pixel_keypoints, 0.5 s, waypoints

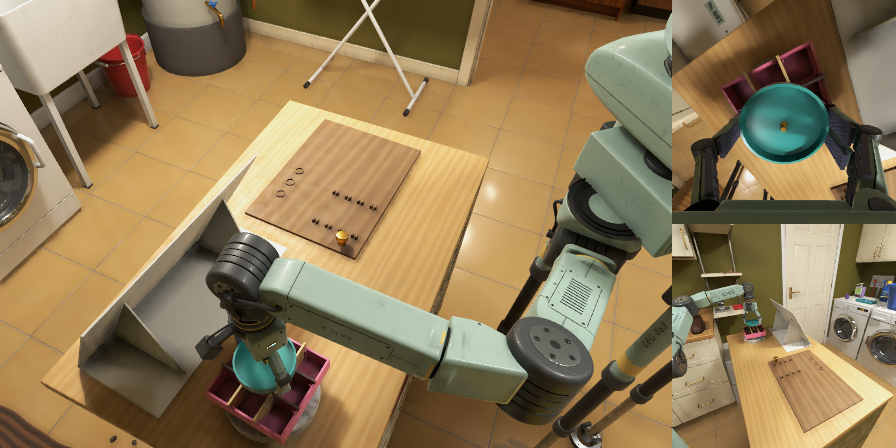R -112 214 766, -1 65 76, -58 -62 52, 98. Base. Camera 861, 0 -65 -76

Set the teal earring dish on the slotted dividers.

R420646501451752496409654506 B500500500
